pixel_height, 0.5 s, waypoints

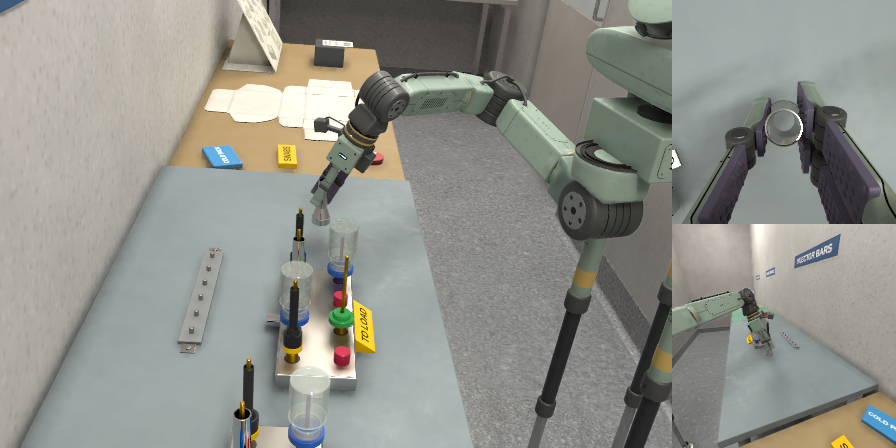R 16 617 1269, -41 90 15, 36 0 93, 20. Base. Camera 715, 3 47 88, 100 -7 0

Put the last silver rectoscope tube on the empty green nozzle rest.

R326147212500489500495 B500500500
